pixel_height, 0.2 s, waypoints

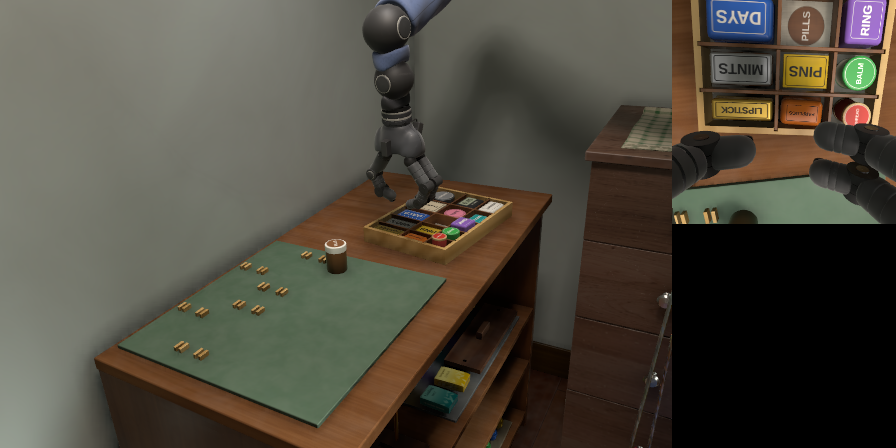R 112 485 1194, 6 100 5, 74 -1 -67, 40, tips 0 -32 159, 15 31 160, -15 30 160. Camera 597, -3 40 91, 100 7 0

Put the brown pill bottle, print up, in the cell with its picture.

R375209112497500503501t500499500i500500500m500500500
